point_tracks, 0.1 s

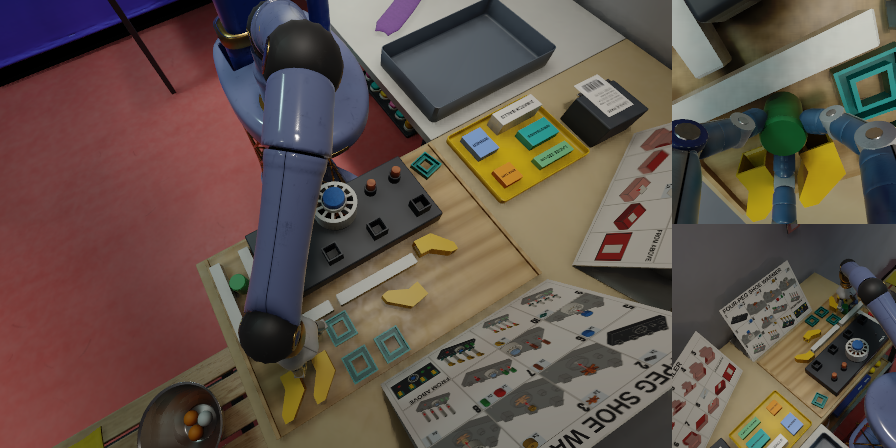R -66 232 639, 6 39 92, 90 37 -22, 28, tips 0 -22 146, 19 11 146, -18 11 146. Base. Camera 726, -6 -40 -92
0: (289.2, 338.1, 0.529)
1: (290.3, 337.1, 0.644)
2: (311.8, 348.3, 0.633)
3: (0.000, -0.022, 0.146)
4: (0.019, 0.011, 0.146)
5: (-0.018, 0.011, 0.146)
base: (0.000, 0.000, 0.000)

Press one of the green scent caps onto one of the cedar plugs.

0: (289.2, 338.1, 0.529)
1: (293.6, 338.9, 0.642)
2: (308.4, 346.5, 0.635)
3: (0.000, -0.002, 0.135)
4: (-0.006, -0.004, 0.131)
5: (0.007, -0.004, 0.129)
